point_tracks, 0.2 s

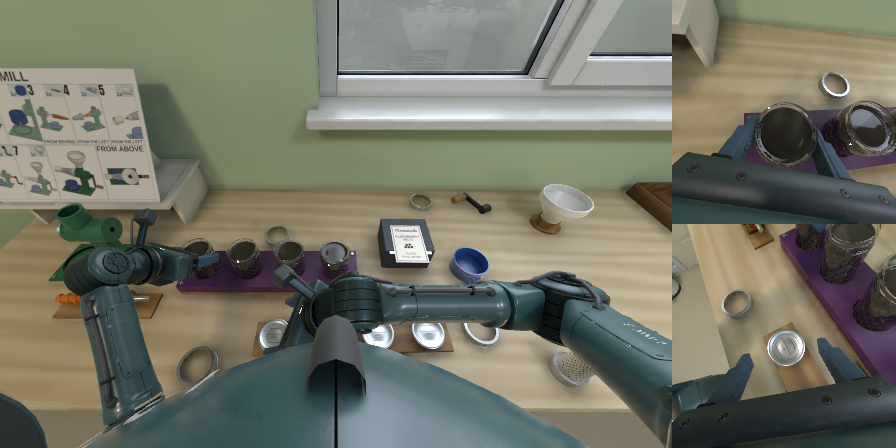R -100 190 476, -60 41 68, 27 -71 66, 86. L -315 71 590, 19 0 98, 96 20 -19, 67. Base. Head 0 47. Camera 563, 0 -68 -73
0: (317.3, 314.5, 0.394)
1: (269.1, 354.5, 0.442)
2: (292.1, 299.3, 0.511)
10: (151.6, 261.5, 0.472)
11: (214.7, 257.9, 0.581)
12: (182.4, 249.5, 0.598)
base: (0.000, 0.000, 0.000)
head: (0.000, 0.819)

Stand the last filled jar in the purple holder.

0: (317.2, 314.4, 0.394)
1: (269.0, 354.5, 0.442)
2: (292.0, 299.3, 0.511)
10: (152.2, 262.3, 0.473)
11: (218.3, 259.8, 0.581)
12: (179.7, 249.9, 0.601)
head: (0.002, 0.818)
